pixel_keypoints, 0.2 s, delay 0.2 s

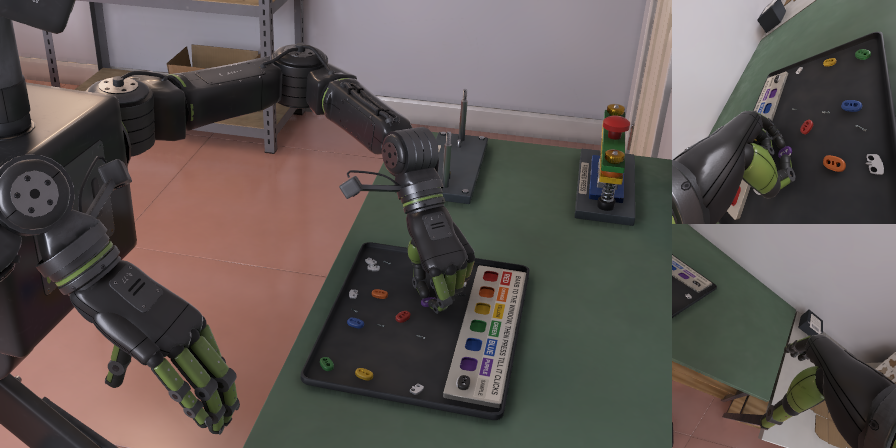R -154 154 861, 0 86 51, 94 17 -28, 96, tips 15 -12 123, 21 106 124, 4 106 125, -13 107 122, -28 104 102. L 136 116 1330, 2 87 49, -39 -45 81, 4, tips 17 -33 106, 18 -59 108, 6 -44 66, -10 -41 59, -22 -40 54. Base. Camera 789, 0 -86 -52

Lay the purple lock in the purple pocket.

R322587500280725500391766500 L597498492590602491597613494t500499499i500503499m500500500r500500500l500500500 B500500500
